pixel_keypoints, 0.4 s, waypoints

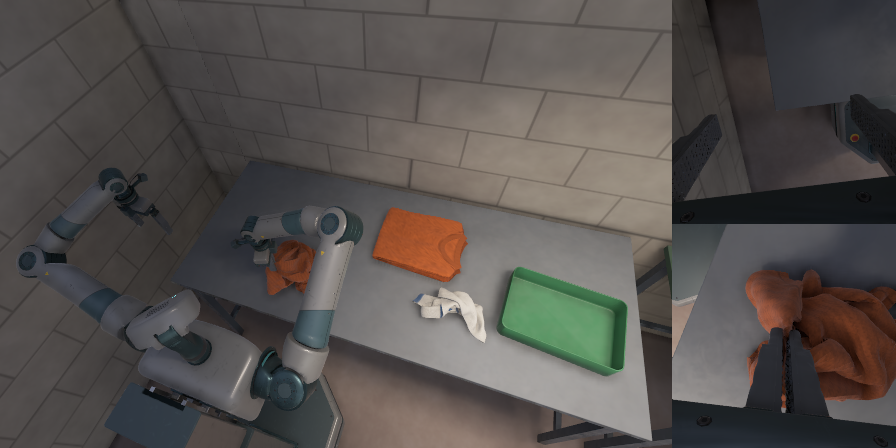R -241 164 1366, 10 57 81, -1 -82 58, 4. L -695 11 1365, 10 58 81, 94 22 -27, 128. Base. Camera 1342, -10 -57 -81

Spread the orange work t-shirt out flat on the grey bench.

R425527468433555473434551468 L294461468328498470297485471 B500500500
